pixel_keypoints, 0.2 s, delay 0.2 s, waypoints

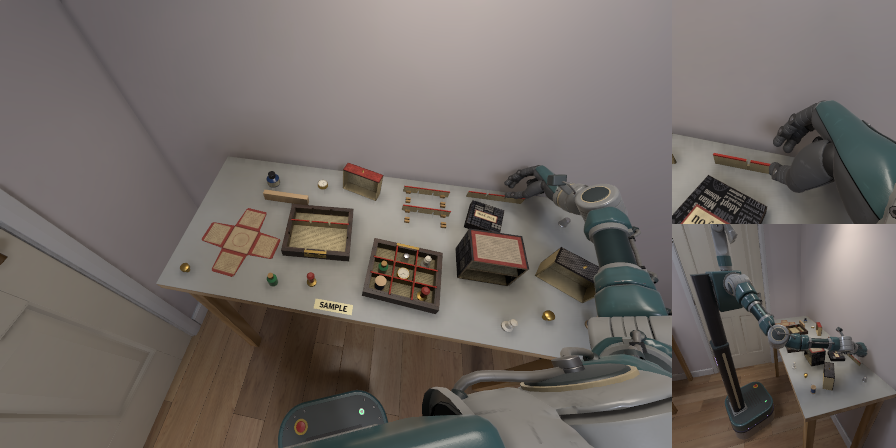R 483 -97 793, -41 19 89, 32 -88 34, 19, tips 15 30 125, 24 64 126, 6 64 125, -10 40 66, -22 39 59. Base. Camera 666, 0 -56 -83

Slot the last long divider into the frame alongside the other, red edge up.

R714428520668457519668444515t500501500i500499500m500499500r500500500l500500499 B500500500
